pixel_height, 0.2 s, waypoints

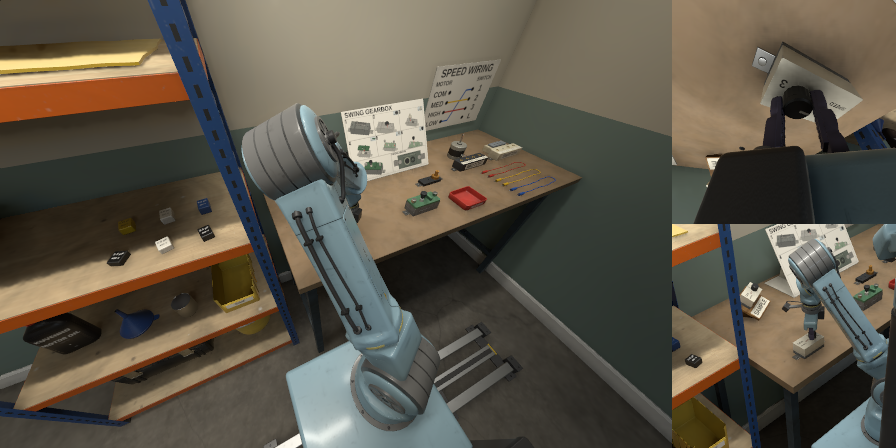R 33 534 504, -1 100 -1, -44 -1 -90, 27. Camera 594, 0 71 70, 100 0 0

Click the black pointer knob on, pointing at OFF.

R345228062500500499490
